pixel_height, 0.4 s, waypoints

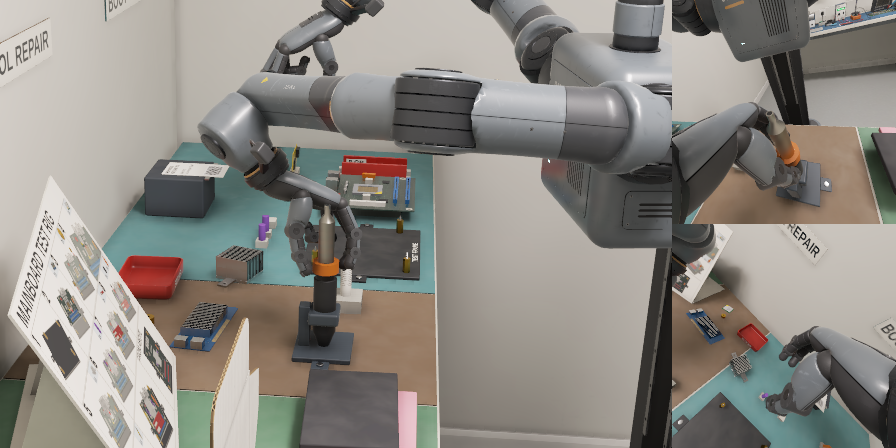R -42 412 1735, 1 100 1, -99 1 -13, 57, tips 17 10 124, 27 83 125, 6 84 124, -13 40 67. L 3 566 1415, 16 93 -33, -89 0 -45, 45, tips 17 -16 124, 26 -77 124, 6 -78 125, -13 -40 66. Base. Camera 696, 1 34 94, 100 -3 0

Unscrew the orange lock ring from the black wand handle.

R301095284500500500499t500500500i500500500m500501500r500500500 L327260132499606501500t500500500i500500500m500500500r500500500 B500500500
